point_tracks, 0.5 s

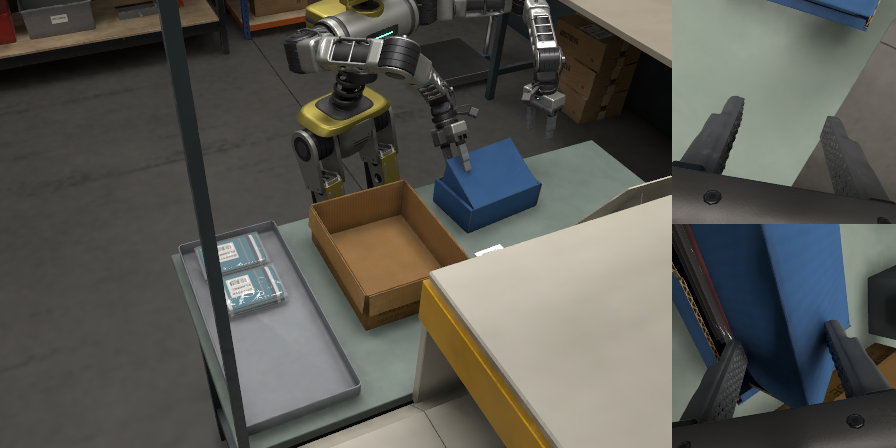R 338 -153 1806, 30 95 11, 37 -2 -93, 60. L 572 -265 1857, 9 79 61, -52 -49 70, 59. Base. Camera 1200, 0 -75 -66
0: (446.1, 124.7, 1.793)
1: (450.8, 168.4, 1.843)
2: (467.0, 165.6, 1.769)
10: (543.2, 89.6, 1.783)
11: (528.6, 123.1, 1.885)
12: (549.5, 134.0, 1.829)
base: (0.000, 0.000, 0.000)

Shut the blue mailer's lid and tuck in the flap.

0: (446.7, 125.0, 1.792)
1: (451.0, 168.6, 1.843)
2: (467.1, 166.3, 1.769)
10: (547.0, 90.0, 1.781)
11: (528.5, 121.1, 1.886)
12: (548.0, 134.7, 1.833)
